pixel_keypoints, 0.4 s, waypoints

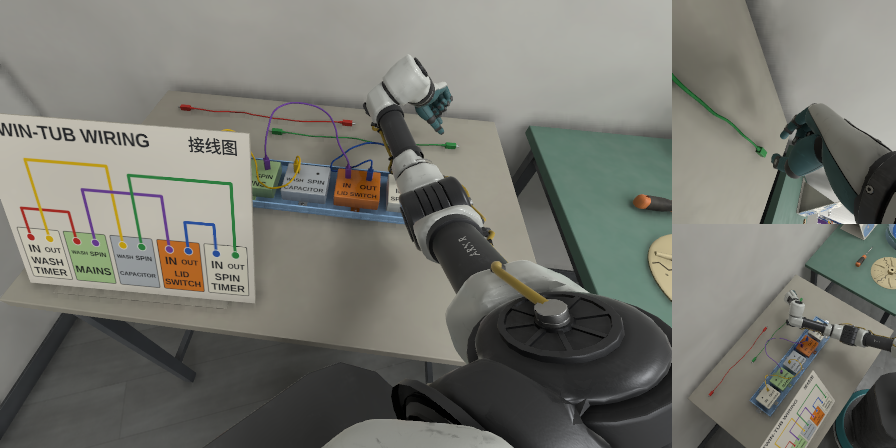R 265 -255 818, 62 56 55, 14 -77 63, 16, tips 15 25 124, 15 68 126, 7 44 74, -10 40 66, -21 39 60. Base. Camera 557, 3 -60 -80

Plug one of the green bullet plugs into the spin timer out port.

R589327549611384546610372544t500500500i500500500m499500500r500500500l500500500 B500500500
